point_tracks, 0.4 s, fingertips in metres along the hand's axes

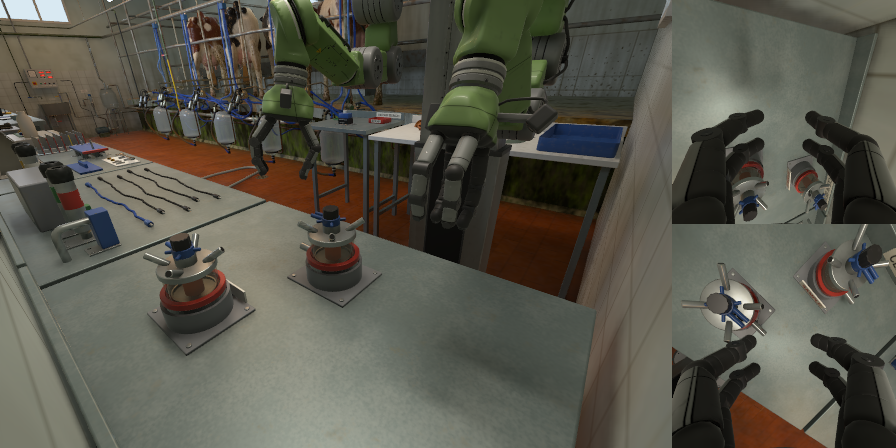R -101 -106 608, -12 95 28, -99 -8 -14, 60, tips 19 -38 147, 18 38 147, -18 38 147, -18 -37 147. L 135 -13 395, -21 97 11, -59 -3 -81, 46, tips 19 31 147, 18 -30 147, -18 -31 146, -18 31 146. Base. Camera 383, -4 -90 -44
0: (287.7, 102.6, 0.574)
1: (303.5, 170.3, 0.614)
2: (261.9, 165.9, 0.602)
3 thumb: (0.019, -0.038, 0.147)
4 index: (0.018, 0.038, 0.147)
5 middle: (-0.018, 0.038, 0.147)
6 ring: (-0.018, -0.037, 0.147)
10: (466.3, 116.8, 0.381)
11: (433.1, 211.4, 0.368)
12: (449.6, 214.4, 0.421)
13 thumb: (0.019, 0.031, 0.147)
14 index: (0.018, -0.030, 0.147)
15 middle: (-0.018, -0.031, 0.146)
16 ring: (-0.018, 0.031, 0.146)
base: (0.000, 0.000, 0.000)

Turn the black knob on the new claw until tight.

0: (254.4, 100.8, 0.633)
1: (264.3, 164.1, 0.664)
2: (225.3, 155.8, 0.651)
6 ring: (-0.018, -0.038, 0.147)
10: (466.1, 117.1, 0.381)
11: (433.0, 211.8, 0.368)
12: (449.6, 214.8, 0.421)
14 index: (0.018, -0.031, 0.147)
15 middle: (-0.018, -0.031, 0.147)
16 ring: (-0.018, 0.032, 0.146)
